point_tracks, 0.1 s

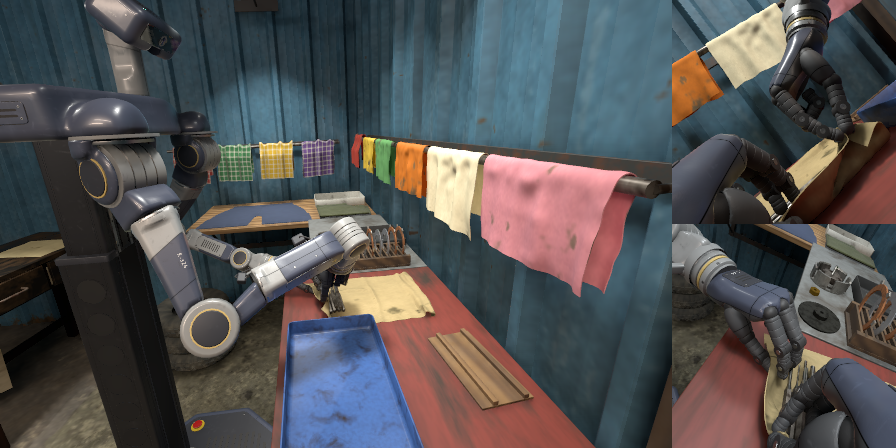R -31 186 829, -20 94 29, 0 -30 95, 0, tips 16 42 123, 17 55 124, 7 45 63, -11 43 56, -22 42 51. L -59 184 925, 72 69 4, -65 66 38, 8, tips 15 -35 124, 24 -59 125, 6 -57 125, -10 -40 66, -21 -39 59. Base. Camera 1290, -5 -96 -29
0: (332.4, 252.9, 0.794)
1: (322.8, 297.1, 0.820)
2: (323.1, 293.1, 0.839)
3: (0.016, 0.042, 0.123)
4: (0.017, 0.055, 0.124)
5: (0.007, 0.045, 0.063)
6: (-0.011, 0.043, 0.056)
7: (-0.022, 0.042, 0.051)
10: (284.4, 258.1, 0.921)
11: (311.5, 289.7, 0.931)
12: (317.7, 283.9, 0.920)
13: (0.015, -0.035, 0.124)
14: (0.024, -0.059, 0.125)
15: (0.006, -0.057, 0.125)
16: (-0.010, -0.040, 0.066)
17: (-0.021, -0.039, 0.059)
base: (0.000, 0.000, 0.000)

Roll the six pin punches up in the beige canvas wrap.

0: (332.3, 252.8, 0.794)
1: (322.8, 297.1, 0.820)
2: (323.1, 293.1, 0.839)
3: (0.019, 0.064, 0.112)
4: (0.021, 0.033, 0.113)
10: (284.4, 258.1, 0.921)
11: (312.3, 288.9, 0.929)
12: (316.9, 284.7, 0.921)
13: (0.015, -0.039, 0.124)
14: (0.024, -0.054, 0.125)
15: (0.006, -0.052, 0.125)
16: (-0.011, -0.040, 0.066)
17: (-0.021, -0.039, 0.060)
